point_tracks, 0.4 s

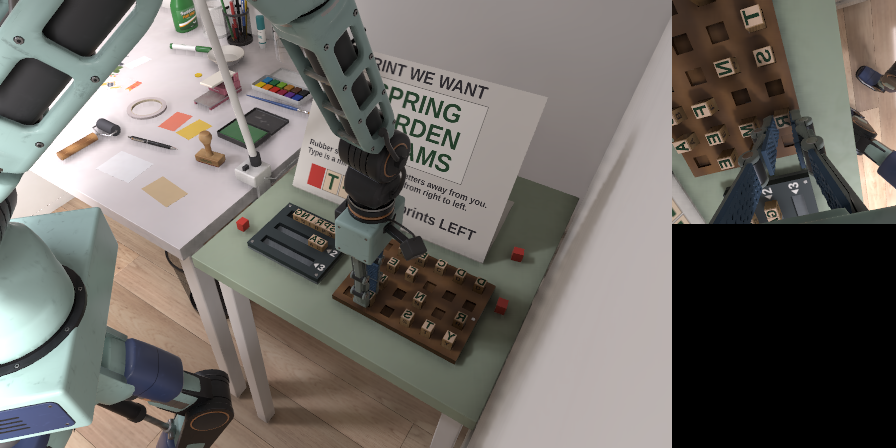R 50 107 784, 1 71 71, -55 59 -58, 17. Base. Camera 673, -1 -70 -71
0: (368.3, 237.9, 0.699)
1: (371.3, 280.6, 0.795)
2: (359.5, 296.0, 0.773)
base: (0.000, 0.000, 0.000)

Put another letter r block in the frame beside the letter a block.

0: (368.6, 234.1, 0.694)
1: (368.9, 281.1, 0.784)
2: (362.5, 289.4, 0.773)
